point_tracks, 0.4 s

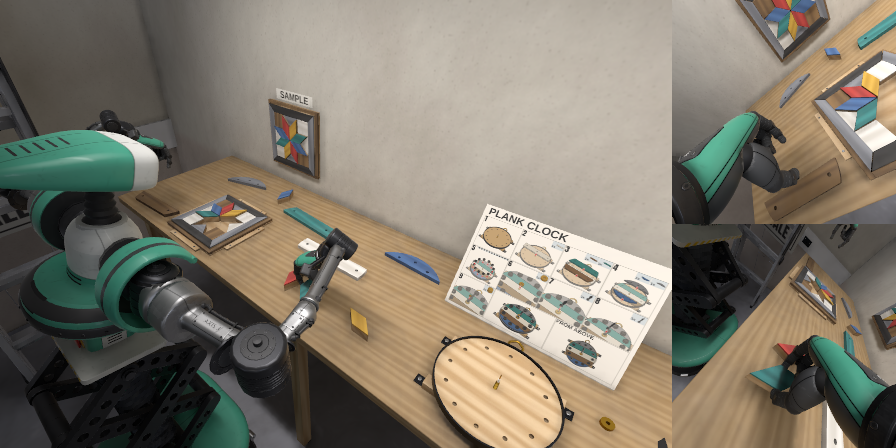R -80 175 990, -2 83 56, -76 -38 53, 20, tips 15 22 124, 15 71 125, 7 44 65, -10 41 57, -22 41 52. L -647 -208 1295, -1 82 57, -64 43 -63, 28, tips 15 -17 124, 15 -77 126, 6 -43 74, -10 -40 66, -22 -39 59. Base. Camera 764, 2 -82 -57
0: (305.4, 252.0, 0.922)
1: (311.8, 288.6, 0.979)
2: (301.7, 281.9, 1.000)
3: (0.015, 0.022, 0.124)
4: (0.015, 0.071, 0.125)
5: (0.007, 0.044, 0.065)
6: (-0.010, 0.041, 0.057)
7: (-0.022, 0.041, 0.052)
10: (150.2, 135.1, 1.226)
11: (153.1, 168.7, 1.280)
12: (165.7, 164.4, 1.310)
13: (0.015, -0.017, 0.124)
14: (0.015, -0.077, 0.126)
15: (0.006, -0.043, 0.074)
16: (-0.010, -0.040, 0.066)
17: (-0.022, -0.039, 0.059)
base: (0.000, 0.000, 0.000)

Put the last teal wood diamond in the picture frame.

0: (287.4, 229.0, 0.958)
1: (291.8, 265.1, 1.017)
2: (287.8, 260.2, 1.034)
3: (0.015, 0.034, 0.122)
4: (0.017, 0.059, 0.122)
5: (0.007, 0.045, 0.062)
6: (-0.011, 0.042, 0.056)
7: (-0.021, 0.042, 0.051)
10: (150.2, 135.2, 1.226)
11: (153.1, 168.7, 1.280)
12: (165.8, 164.4, 1.311)
16: (-0.010, -0.041, 0.066)
17: (-0.021, -0.039, 0.060)
